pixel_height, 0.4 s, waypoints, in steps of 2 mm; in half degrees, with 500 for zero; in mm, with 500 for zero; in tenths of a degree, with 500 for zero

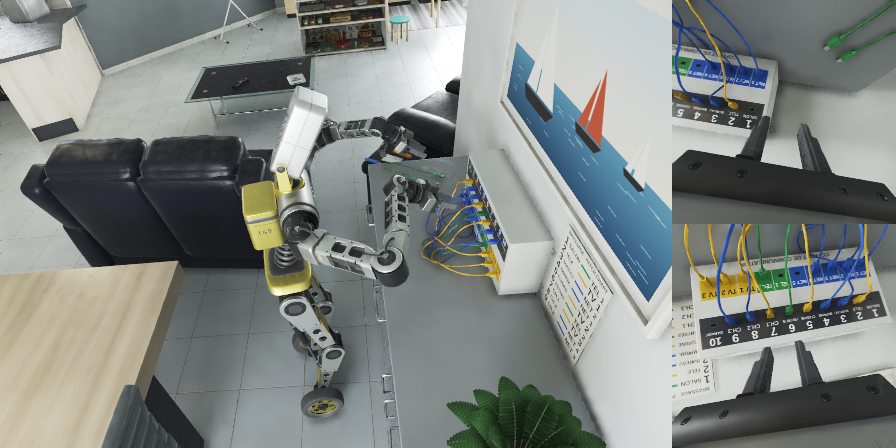R 279 910 1069, 85 49 17, -20 0 98, 30. L 246 951 1433, 81 58 -6, 9 -3 100, 38. Base. Camera 2114, -7 67 74, 99 10 0

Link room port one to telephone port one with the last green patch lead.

R449201602 L428162525503554517500 B500500500
